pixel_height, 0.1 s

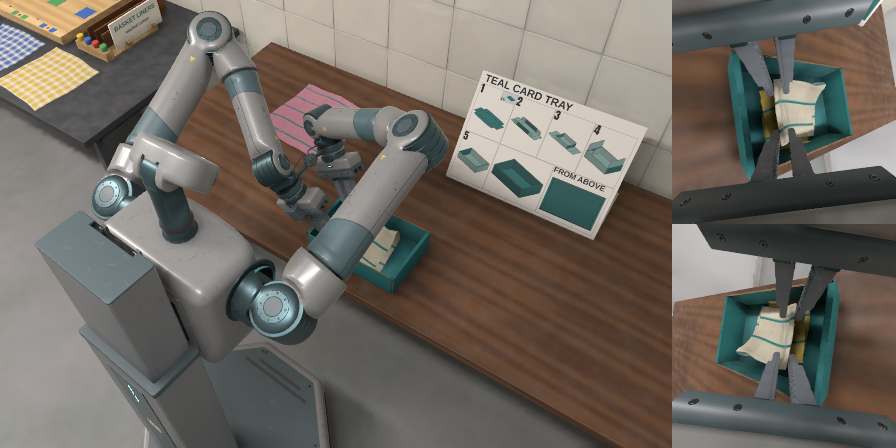R 10 1205 1033, 33 82 -47, -68 55 49, 17. L -42 1206 960, 55 82 -16, 68 -55 -49, 17. Base. Camera 1257, -3 77 64, 100 4 0

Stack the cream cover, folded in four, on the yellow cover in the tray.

R353205077502500503507 L330230076502500503507 B500500500
